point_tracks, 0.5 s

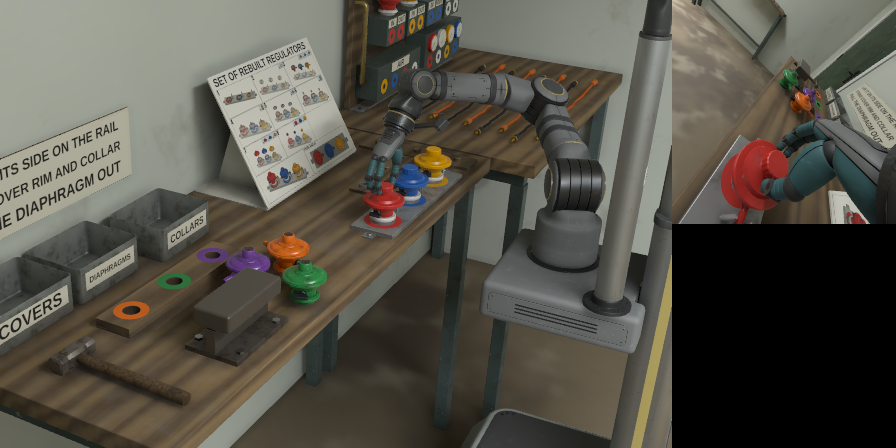R 99 -79 1969, -4 90 43, -64 31 -71, 40, tips 13 13 104, 20 66 105, 5 66 105. Base. Camera 850, 4 -90 -42
0: (387.1, 128.6, 1.917)
1: (392.3, 180.0, 1.990)
2: (374.4, 188.2, 1.947)
3: (0.013, 0.013, 0.104)
4: (0.020, 0.066, 0.105)
5: (0.005, 0.066, 0.105)
base: (0.000, 0.000, 0.000)

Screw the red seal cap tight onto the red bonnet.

0: (386.6, 128.5, 1.918)
1: (375.7, 178.9, 1.993)
2: (390.6, 189.6, 1.945)
3: (0.013, 0.012, 0.104)
